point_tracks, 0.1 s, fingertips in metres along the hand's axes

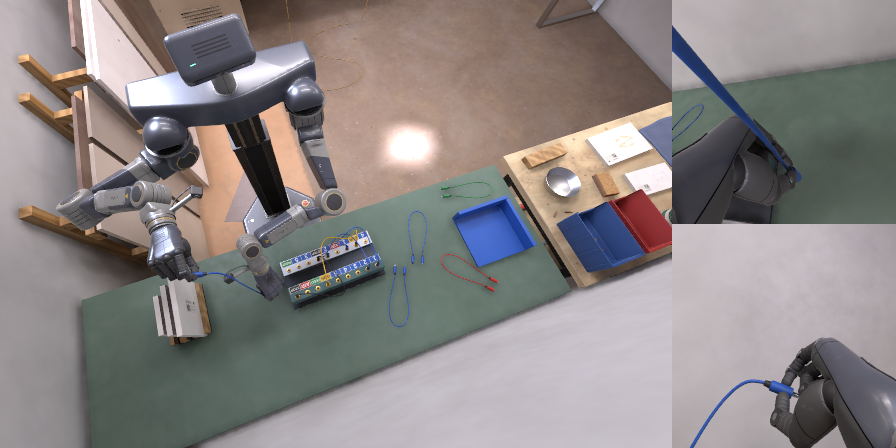R -316 126 691, 43 86 29, 25 19 -95, 1, tips 18 35 106, 18 57 108, 6 45 62, -10 43 56, -22 42 51. L -250 256 1095, -26 49 83, -73 -67 16, 0, tips 16 -37 124, 16 -54 125, 6 -44 64, -10 -42 57, -22 -41 52. Base. Camera 2131, 1 -35 -94
0: (164.0, 233.5, 0.656)
1: (196.0, 276.9, 0.701)
2: (194.2, 280.4, 0.681)
3 thumb: (0.018, 0.035, 0.106)
4 index: (0.018, 0.057, 0.108)
5 middle: (0.006, 0.045, 0.062)
6 ring: (-0.010, 0.043, 0.056)
7 little: (-0.022, 0.042, 0.051)
10: (267.7, 283.7, 0.995)
11: (263.2, 292.6, 1.096)
12: (267.1, 296.5, 1.093)
13 thumb: (0.016, -0.037, 0.124)
14 index: (0.016, -0.054, 0.125)
15 middle: (0.006, -0.044, 0.064)
16 ring: (-0.010, -0.042, 0.057)
17 little: (-0.022, -0.041, 0.052)
base: (0.000, 0.000, 0.000)

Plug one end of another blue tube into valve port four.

0: (171.8, 230.3, 0.652)
1: (203.5, 274.3, 0.695)
2: (202.0, 277.5, 0.676)
3 thumb: (0.019, 0.041, 0.102)
4 index: (0.020, 0.050, 0.105)
5 middle: (0.006, 0.044, 0.063)
6 ring: (-0.010, 0.042, 0.056)
7 little: (-0.021, 0.041, 0.051)
10: (269.7, 282.1, 0.979)
11: (264.9, 291.3, 1.080)
12: (268.8, 295.3, 1.077)
13 thumb: (0.016, -0.047, 0.120)
14 index: (0.018, -0.043, 0.120)
15 middle: (0.006, -0.045, 0.062)
16 ring: (-0.010, -0.042, 0.056)
17 little: (-0.022, -0.042, 0.051)
